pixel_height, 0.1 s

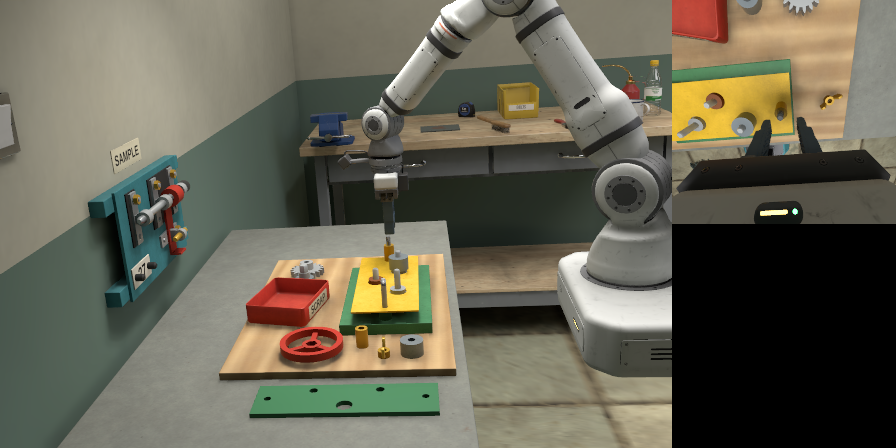R 80 452 1464, 1 100 0, 11 0 99, 36. Base. Camera 589, -2 29 96, 100 8 0

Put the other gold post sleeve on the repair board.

R387240104500500500500 B500500500
